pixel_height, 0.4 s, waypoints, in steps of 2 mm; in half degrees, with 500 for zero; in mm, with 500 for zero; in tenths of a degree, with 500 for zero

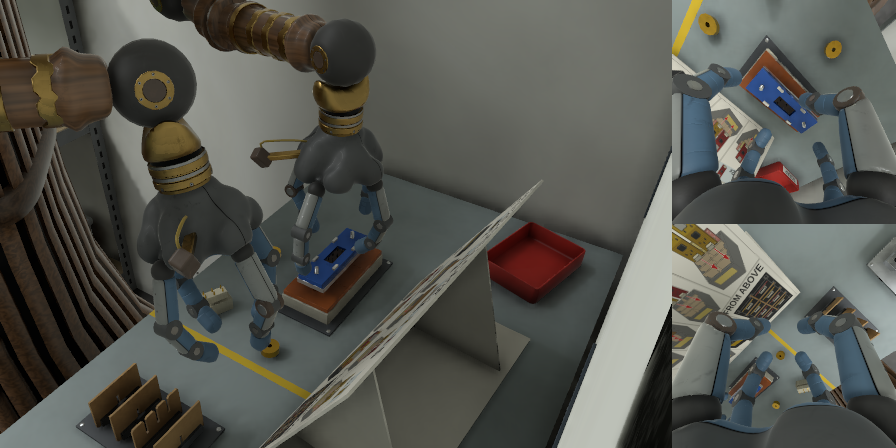R -104 520 499, 22 96 -18, -76 29 58, 59, tips 0 -40 179, 39 0 179, 0 39 179, -40 0 179. L 15 577 752, 0 100 0, -85 0 53, 65, tips 0 42 179, 87 0 179, 0 -42 179, -87 0 179. Base. Camera 1485, 1 60 80, 100 -2 0

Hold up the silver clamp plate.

R232326482500500500501t500500500i500500500m500500500r500500500 L335257428500500500499i500500499m500501500r500500499 B500500500
